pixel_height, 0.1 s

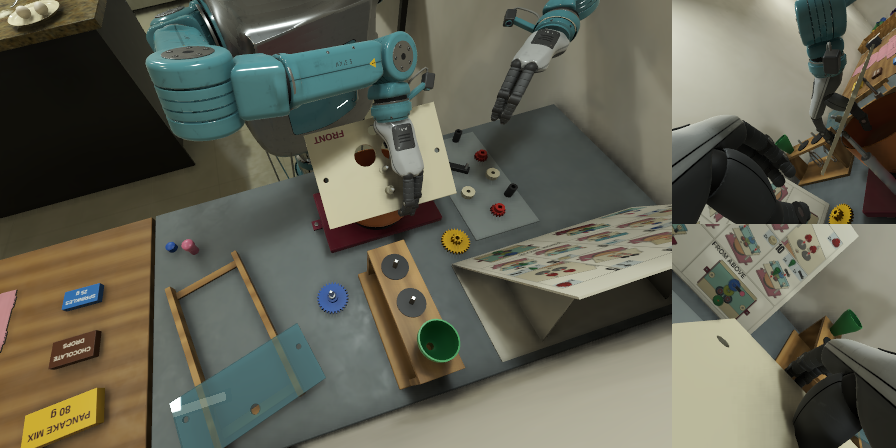R 81 482 352, -9 100 -1, 27 2 -96, 71, tips 16 15 124, 22 103 125, 4 99 126. L 270 400 449, -28 86 -42, 48 50 72, 27, tips 15 -26 124, 21 -68 125, 4 -68 125. Base. Camera 603, -7 87 49, 100 8 0

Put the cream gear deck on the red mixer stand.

R397182135499500500522t500478500i500504499m500508499 L500112203t500500500i500500500m499501500 B500500500
